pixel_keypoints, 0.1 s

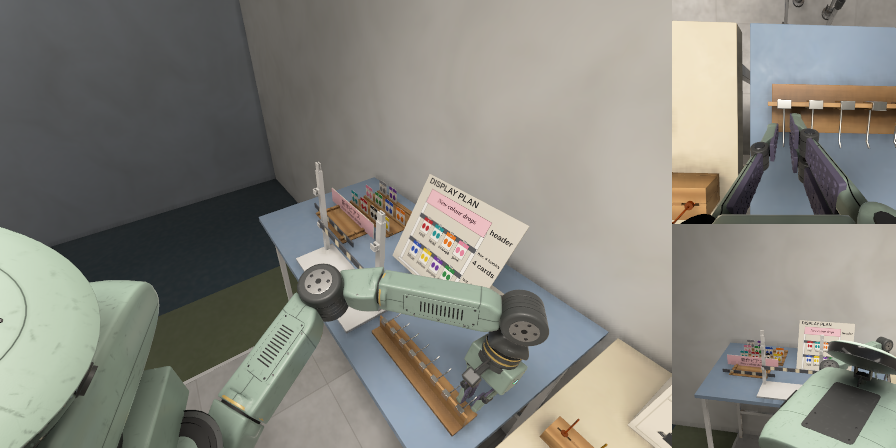R 286 365 633, -11 85 51, -51 -49 71, 14. Base. Camera 747, -7 -80 -60

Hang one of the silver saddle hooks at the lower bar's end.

R654710512639773511626751511 B500500500
